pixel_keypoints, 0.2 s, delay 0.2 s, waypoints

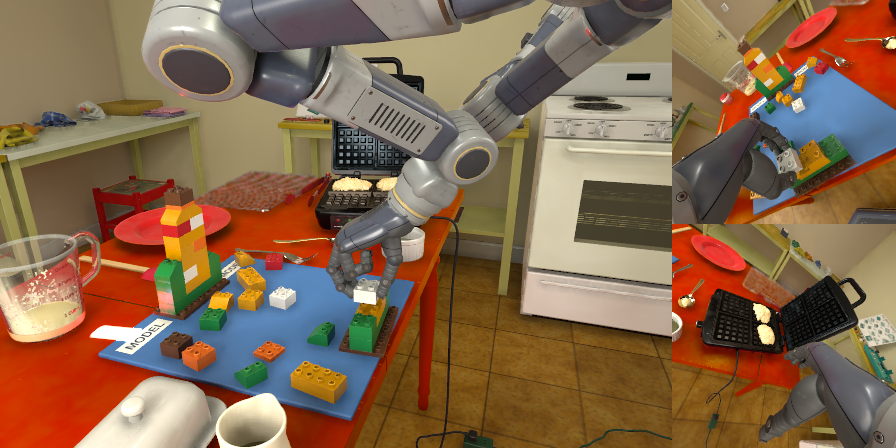R 360 -235 1089, 2 93 36, -78 -21 59, 96, tips 15 -12 123, 21 106 124, 4 106 125, -13 107 122, -28 104 102. L 44 89 671, 2 93 36, 95 9 -29, 25, tips 14 -27 124, 23 -67 125, 5 -67 125, -10 -42 56, -22 -41 51. Base. Camera 414, -2 -93 -35

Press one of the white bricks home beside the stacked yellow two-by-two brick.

R661263501681349501632342500t500500500 L530480504540602507519597500t506459481i497522492m500520491r499499499l501501500 B500500500
